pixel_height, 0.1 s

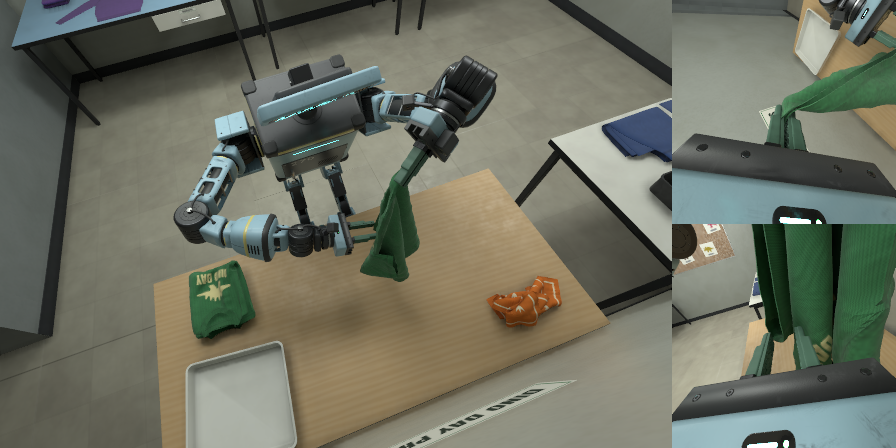R 46 796 422, 95 21 23, 23 1 -97, 30. L 94 488 368, -59 50 -64, 55 82 14, 3. Base. Camera 1131, -6 87 49, 100 7 0

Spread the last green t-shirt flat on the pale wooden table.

R370228336500499500494 L402178643500500500497 B500500500
